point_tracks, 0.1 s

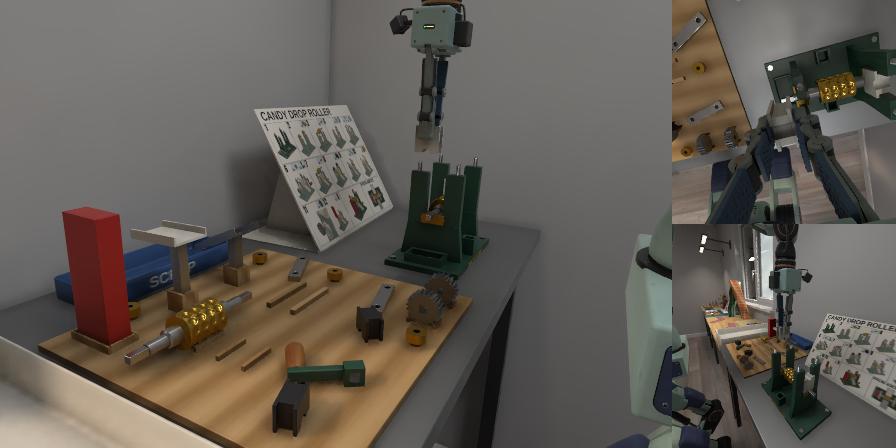R 159 -166 808, -4 96 27, 49 -21 85, 22. Base. Camera 312, 3 -96 -28
0: (435.8, 50.7, 0.776)
1: (424.7, 126.0, 0.790)
2: (432.8, 125.0, 0.826)
base: (0.000, 0.000, 0.000)

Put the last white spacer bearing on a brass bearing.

0: (446.3, 58.0, 0.792)
1: (436.6, 131.7, 0.810)
2: (442.4, 130.7, 0.838)
